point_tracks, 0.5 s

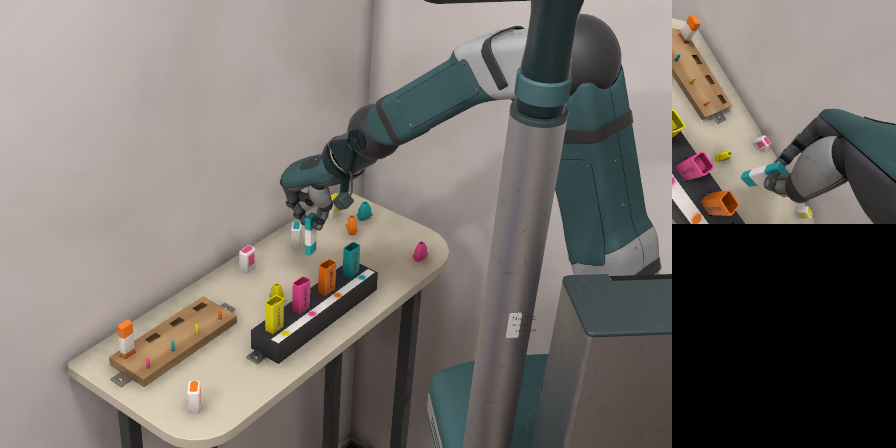R -40 -7 1653, 6 70 72, -87 -31 38, 1, tips 16 34 125, 16 56 126, 7 44 68. Base. Camera 1083, 3 -83 -56
0: (302.3, 160.3, 1.567)
1: (314.8, 220.3, 1.649)
2: (302.9, 216.1, 1.657)
3: (0.016, 0.034, 0.125)
4: (0.016, 0.056, 0.126)
5: (0.007, 0.044, 0.068)
base: (0.000, 0.000, 0.000)

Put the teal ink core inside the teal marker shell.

0: (346.1, 146.1, 1.600)
1: (356.9, 208.0, 1.677)
2: (346.8, 203.2, 1.687)
3: (0.016, 0.039, 0.123)
4: (0.017, 0.051, 0.125)
5: (0.006, 0.044, 0.069)
